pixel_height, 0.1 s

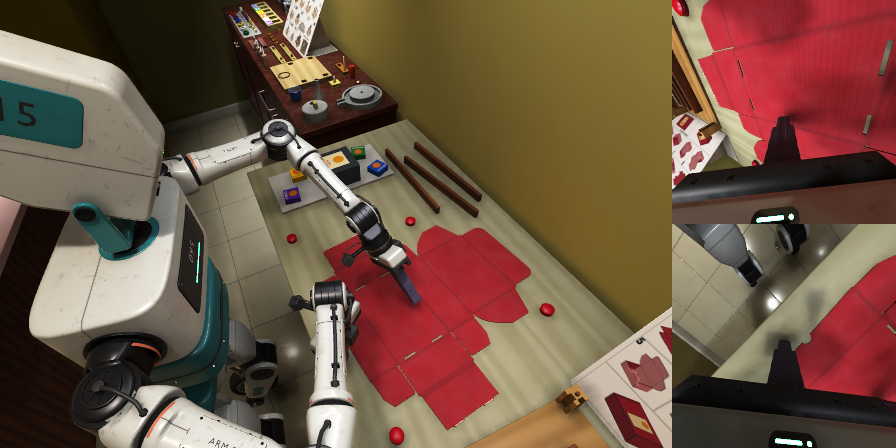R -76 852 357, 0 100 -1, 51 1 86, 0. L 111 843 495, 46 81 -37, -41 56 72, 0. Base. Camera 874, -8 74 67, 99 11 0

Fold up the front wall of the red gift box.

R343355013500500500500 L414300016501500500501 B500500500
